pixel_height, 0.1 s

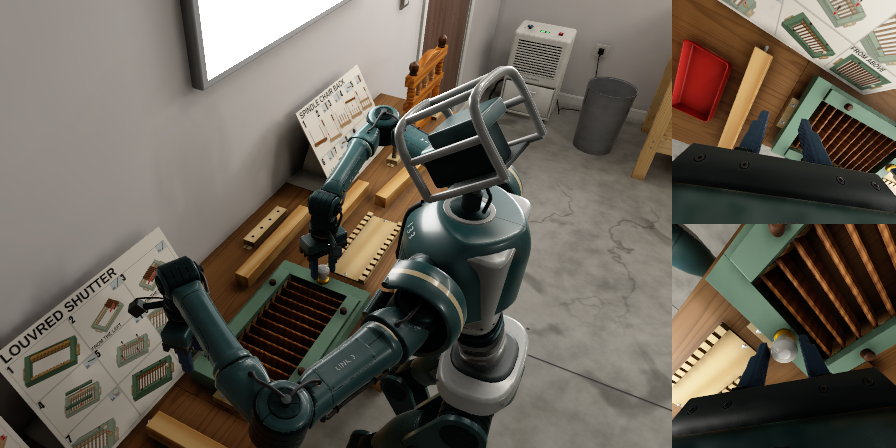R -8 997 1050, 0 100 0, -83 0 -56, 42. L -252 889 693, -1 100 0, 22 0 98, 43. Base. Camera 1075, 2 63 78, 100 -3 0

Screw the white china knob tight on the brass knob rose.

R322269078501447500500 L193354186
